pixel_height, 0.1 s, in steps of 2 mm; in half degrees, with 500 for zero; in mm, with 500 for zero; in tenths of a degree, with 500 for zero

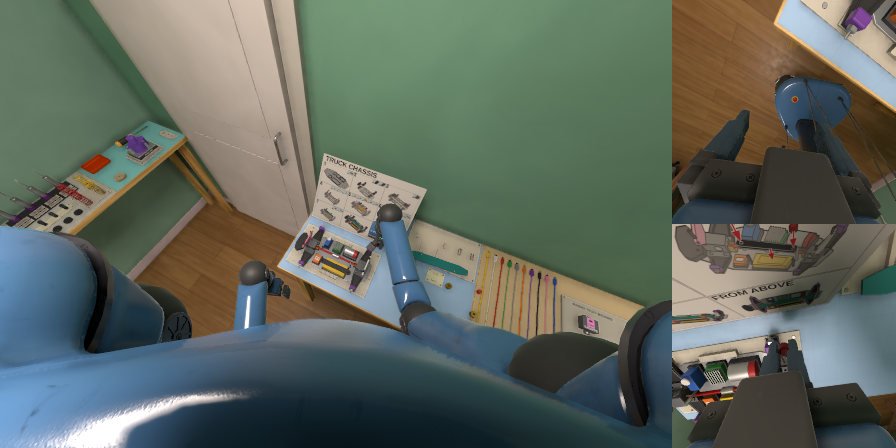R 172 828 377, 1 100 0, 90 -1 -44, 14. L -224 823 185, 0 100 0, 99 0 -11, 94. Base. Camera 1727, 0 87 50, 100 0 0

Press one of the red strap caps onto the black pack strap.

R362241449500500501486 L273292452 B500500500
